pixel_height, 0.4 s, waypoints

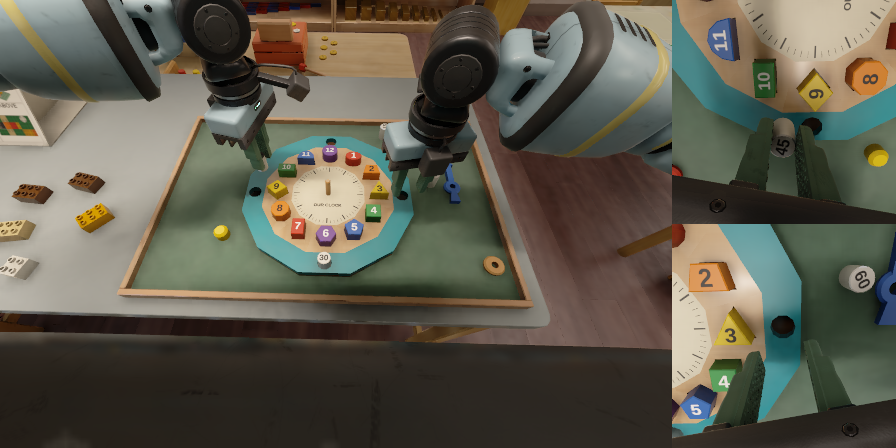R 126 350 278, 0 100 1, 98 0 18, 35. L -132 333 329, 0 100 1, -27 1 -96, 20. Base. Head 1 60. Camera 422, 0 87 50, 100 0 0

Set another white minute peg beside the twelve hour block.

R436166065500465499500 L248172080499472500494 B500500500
